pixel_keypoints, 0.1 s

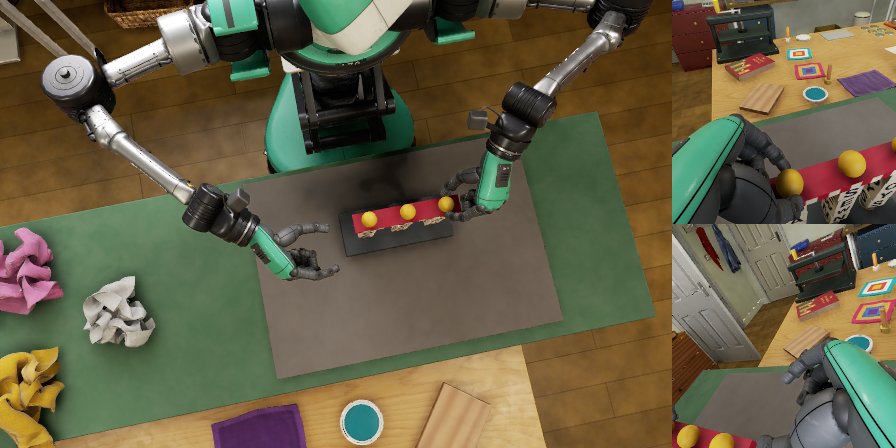R -15 45 828, 87 -13 48, 23 96 -15, 38, tips 15 10 125, 15 83 126, 7 43 74, -10 40 66, -21 39 60. L 209 -37 867, -53 25 81, -20 -97 16, 13, tips 14 -26 124, 15 -65 125, 6 -44 66, -10 -41 59, -21 -41 54. Base. Camera 1865, 0 -14 -99

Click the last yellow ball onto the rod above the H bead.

R427553500t500500500i500500500m500500500r500500500l500500500 L663437498609460497612475500t502494499i501504499m500499499r500500500l500500500 B500500500
